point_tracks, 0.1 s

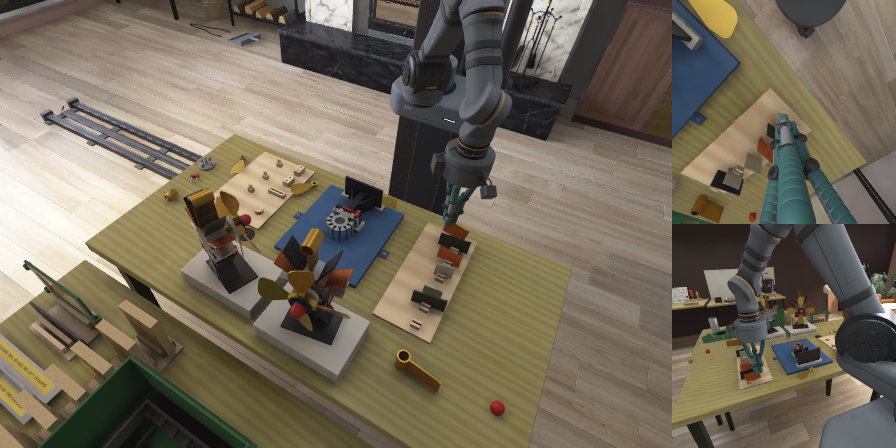R 273 -13 954, -2 69 72, 51 -62 60, 6. Base. Camera 745, 1 -69 -73
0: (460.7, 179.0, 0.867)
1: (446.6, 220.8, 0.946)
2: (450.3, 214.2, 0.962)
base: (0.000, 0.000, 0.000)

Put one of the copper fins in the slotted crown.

0: (463.4, 182.7, 0.868)
1: (448.4, 225.9, 0.943)
2: (454.1, 215.6, 0.967)
base: (0.000, 0.000, 0.001)
